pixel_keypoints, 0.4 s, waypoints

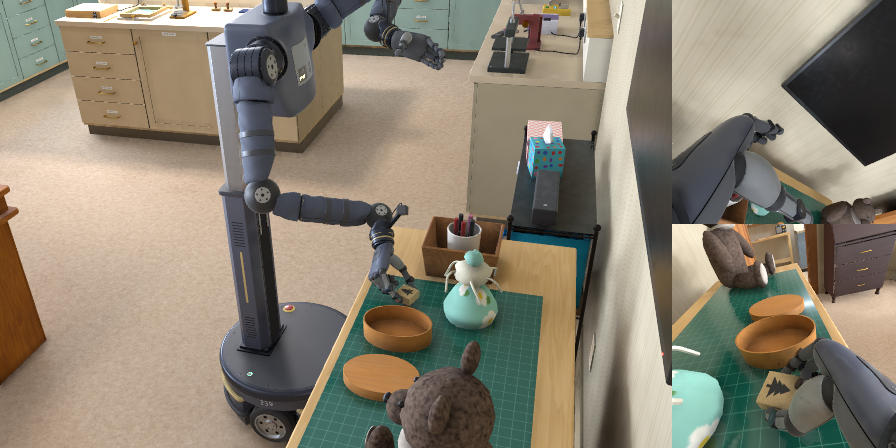R 174 172 1712, 60 80 -6, -62 42 -66, 28, tips 15 16 124, 15 74 125, 6 44 71, -10 40 63, -21 39 57. L 220 -445 1785, -1 61 -79, -100 -5 -3, 96, tips 15 12 123, 21 -106 124, 4 -106 125, -13 -107 122, -28 -104 102. Camera 1909, -4 -86 -50

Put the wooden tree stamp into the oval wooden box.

R535527471570576477564586480t501512499i501489499m500500496r500500496l500500497 L578219500
